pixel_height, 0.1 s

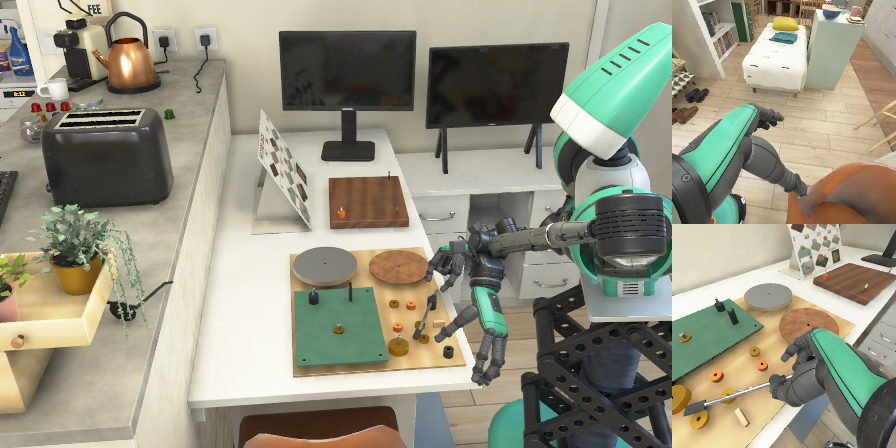R 239 952 1372, -49 81 -32, -54 0 84, 23, tips 15 20 124, 15 73 125, 7 43 74, -10 40 66, -21 39 59. L 214 819 937, -56 79 -24, -47 -7 88, 96, tips 15 12 123, 21 -106 124, 4 -106 125, -13 -107 122, -28 -104 102. Base. Camera 1034, -1 49 87, 100 2 0

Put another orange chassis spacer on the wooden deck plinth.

R438285074500500500501t500500500i500500500m500500500r500500500l500500500 L458355215 B500500500
